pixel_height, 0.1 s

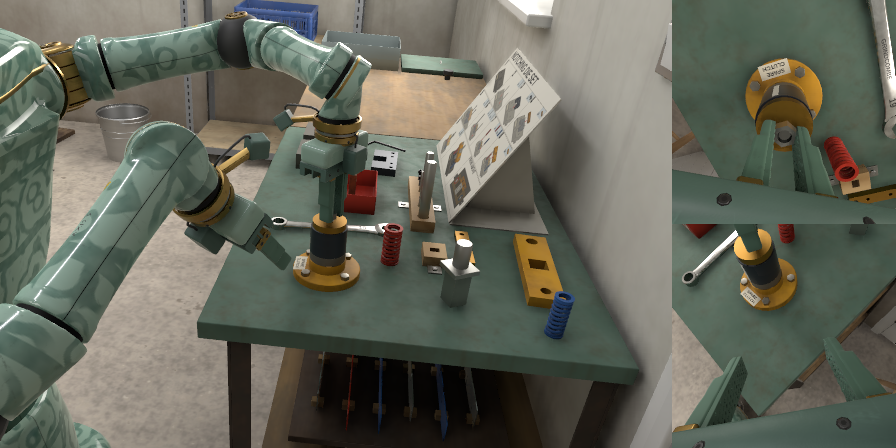R -74 404 663, 40 77 50, 78 0 -62, 74. L 22 420 810, 1 100 0, 57 -1 82, 18. Base. Camera 535, 3 48 88, 100 -7 0

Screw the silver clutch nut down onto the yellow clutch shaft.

R257246131 L330209115502557501482 B500500500
